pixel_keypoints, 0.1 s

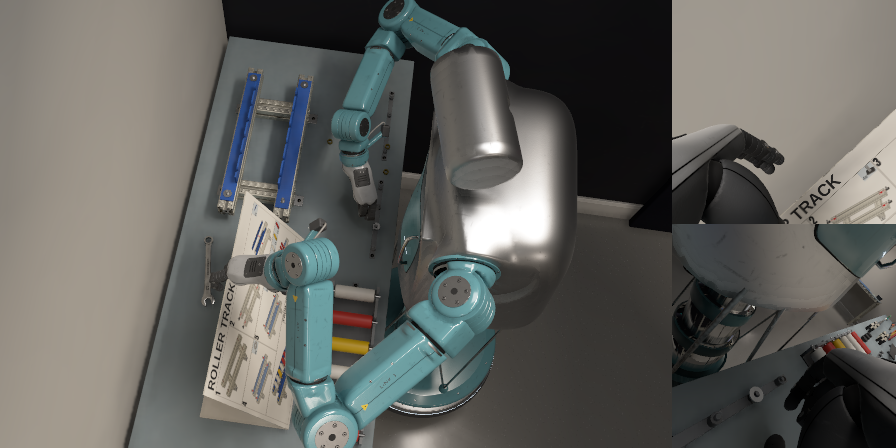R 64 -44 1708, -5 42 91, 24 89 -39, 17, tips 17 25 107, 17 69 108, 6 44 74. L -149 110 1289, -4 42 91, 99 14 -2, 96, tips 15 12 123, 21 -106 124, 4 -106 125. Base. Camera 2365, 4 -42 -91

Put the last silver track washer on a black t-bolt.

R535455499527477500535501498t500500500i500500500m500500499 L412553500 B500500500
